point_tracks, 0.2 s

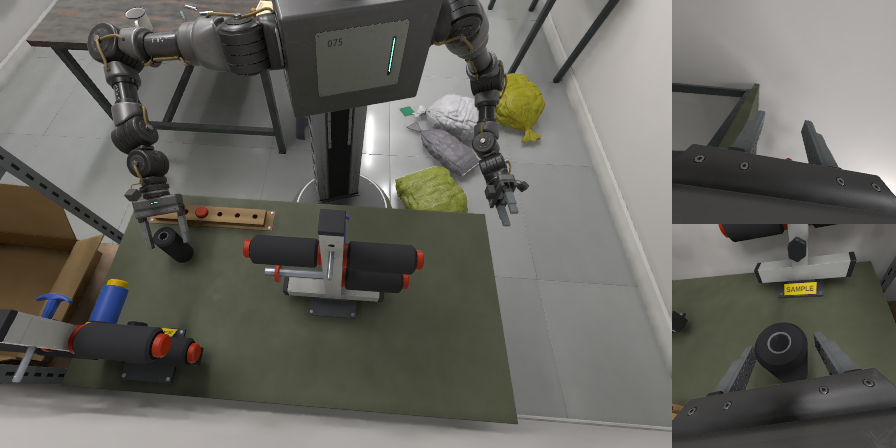R -452 46 855, 17 97 14, -98 19 -10, 81. L 515 -23 940, -5 82 -57, -9 -58 -81, 52. Base. Camera 884, 0 -45 -89
0: (156.2, 196.3, 0.838)
1: (186.5, 236.7, 0.860)
2: (148.0, 243.8, 0.850)
10: (498.6, 185.0, 1.009)
11: (513.1, 207.9, 0.910)
12: (504.4, 222.4, 0.969)
base: (0.000, 0.000, 0.000)

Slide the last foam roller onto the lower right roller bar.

0: (157.7, 197.4, 0.843)
1: (187.8, 237.5, 0.866)
2: (149.6, 244.6, 0.856)
10: (498.6, 185.1, 1.009)
11: (513.1, 208.0, 0.911)
12: (504.4, 222.4, 0.969)
